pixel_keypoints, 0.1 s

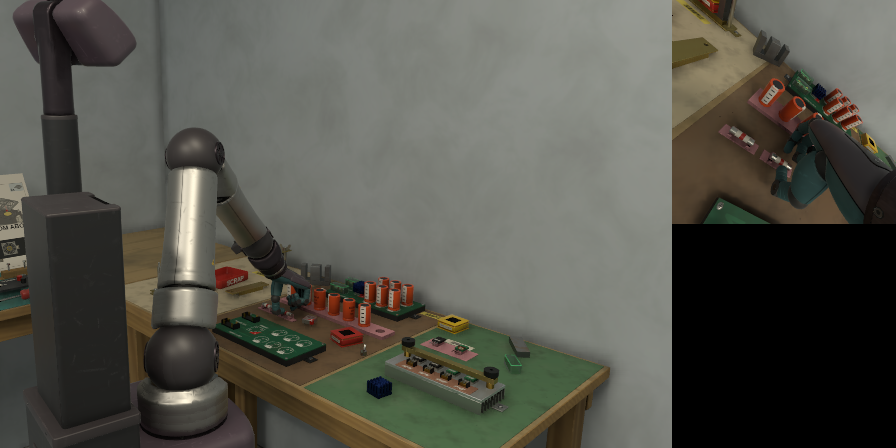R -118 221 1562, -2 98 22, 68 -14 71, 10, tips 17 29 107, 18 65 108, 6 44 74, -10 40 66, -21 39 59. Base. Camera 574, 2 -98 -22

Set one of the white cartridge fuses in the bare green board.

R452568501448639503455635500t500504500i500496500m500500499r500500501l500500500
